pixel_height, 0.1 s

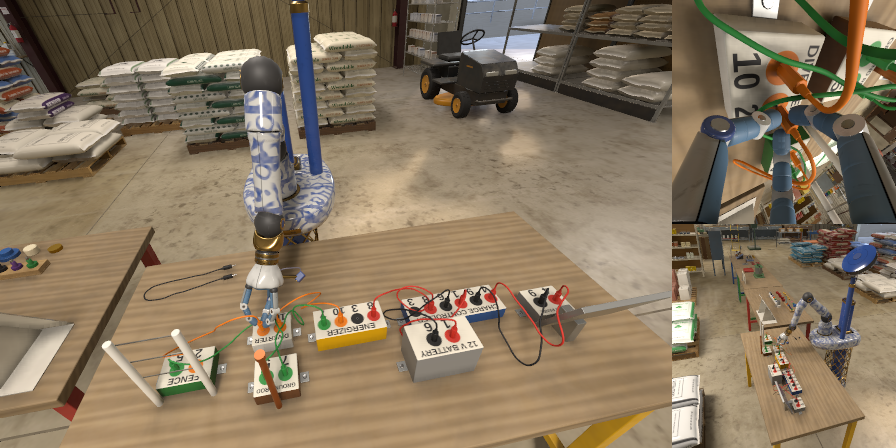R -226 643 469, -14 83 -55, -18 -56 -81, 12, tips 0 -11 144, 14 6 145, -15 6 145. Base. Camera 714, -3 60 80, 100 6 0

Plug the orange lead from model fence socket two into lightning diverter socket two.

R261320071500500500507t500496500i503502500m497502500 B500500500
